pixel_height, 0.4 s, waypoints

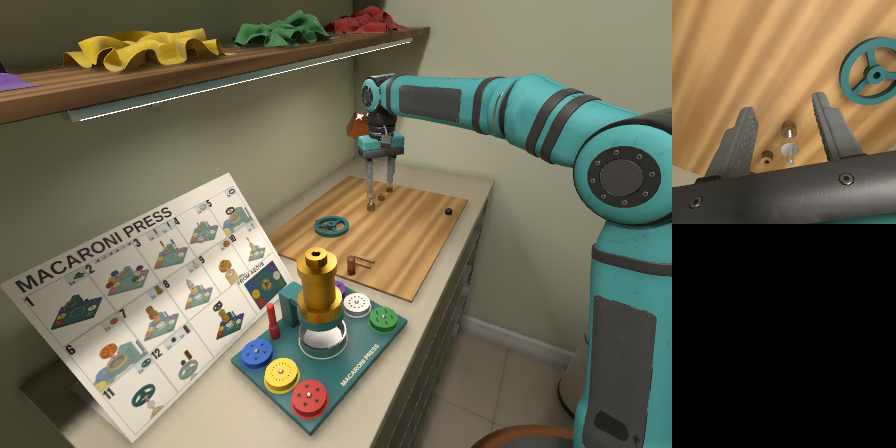R 105 392 860, 0 100 -1, -97 0 -25, 48. Camera 559, -2 52 85, 100 4 0

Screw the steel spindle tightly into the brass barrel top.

R371174131501470500500
